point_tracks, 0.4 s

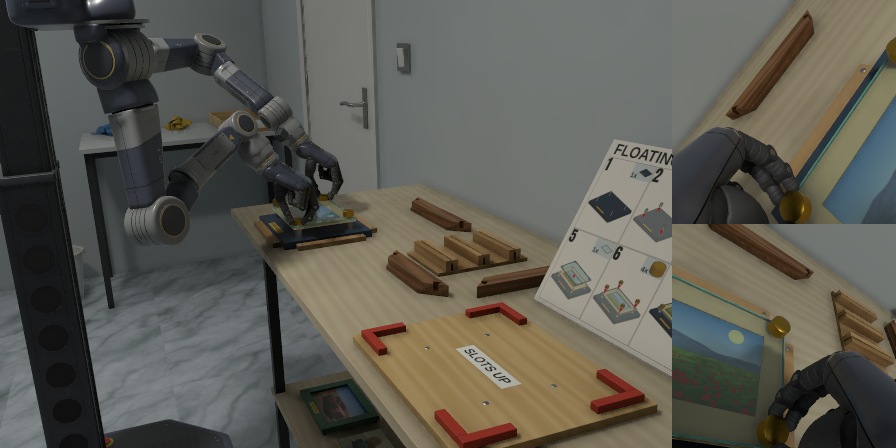R -87 -13 1474, 5 96 28, 100 -5 -2, 14, tips 8 33 123, 23 63 126, 6 60 124, -10 42 56, -22 42 51. L -31 -78 1683, 4 96 29, -100 2 8, 17, tips 8 -32 123, 24 -66 126, 6 -62 125, -10 -40 61, -21 -40 55. Base. Camera 463, -5 -96 -28
0: (292.8, 165.2, 1.441)
1: (289.0, 217.8, 1.474)
2: (303.9, 217.1, 1.474)
3: (0.008, 0.033, 0.123)
4: (0.023, 0.063, 0.126)
5: (0.006, 0.060, 0.124)
6: (-0.010, 0.042, 0.056)
7: (-0.022, 0.042, 0.051)
10: (320.4, 146.6, 1.648)
11: (315.6, 192.9, 1.684)
12: (330.0, 192.5, 1.681)
13: (0.008, -0.032, 0.123)
14: (0.024, -0.066, 0.126)
15: (0.006, -0.062, 0.125)
16: (-0.010, -0.040, 0.061)
17: (-0.021, -0.040, 0.055)
base: (0.000, 0.000, 0.000)

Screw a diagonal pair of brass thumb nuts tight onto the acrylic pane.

0: (292.1, 165.0, 1.443)
1: (291.2, 217.3, 1.477)
2: (300.1, 216.9, 1.476)
3: (0.030, 0.061, 0.110)
4: (0.021, 0.044, 0.118)
5: (0.005, 0.051, 0.120)
6: (-0.010, 0.043, 0.055)
7: (-0.021, 0.041, 0.052)
10: (320.7, 146.4, 1.643)
11: (315.3, 194.3, 1.665)
12: (331.1, 191.0, 1.691)
13: (0.016, -0.025, 0.125)
14: (0.024, -0.068, 0.125)
15: (0.006, -0.068, 0.126)
16: (-0.010, -0.040, 0.066)
17: (-0.021, -0.039, 0.059)
